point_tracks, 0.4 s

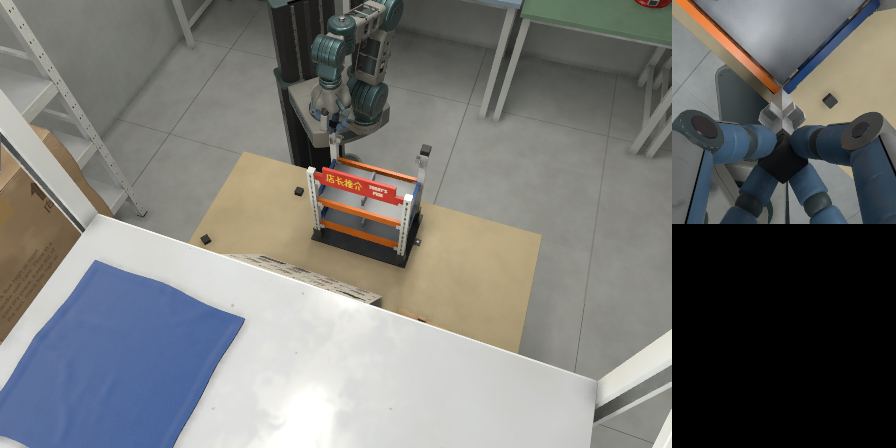R -10 -290 1497, 3 53 85, -93 -30 21, 19, tips 0 -21 156, 20 0 157, 0 18 157, -19 0 157. Base. Camera 1481, -4 -53 -85
0: (329.9, 92.7, 1.395)
1: (337.7, 125.1, 1.493)
2: (325.2, 121.7, 1.501)
3: (0.000, -0.021, 0.156)
4: (0.020, 0.000, 0.157)
5: (0.000, 0.018, 0.157)
6: (-0.019, 0.000, 0.157)
base: (0.000, 0.000, 0.000)

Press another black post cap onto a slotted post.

0: (329.8, 90.7, 1.389)
1: (335.3, 122.6, 1.488)
2: (327.5, 120.5, 1.493)
3: (0.000, -0.002, 0.146)
4: (-0.012, 0.000, 0.137)
5: (0.000, -0.014, 0.136)
6: (0.012, 0.000, 0.137)
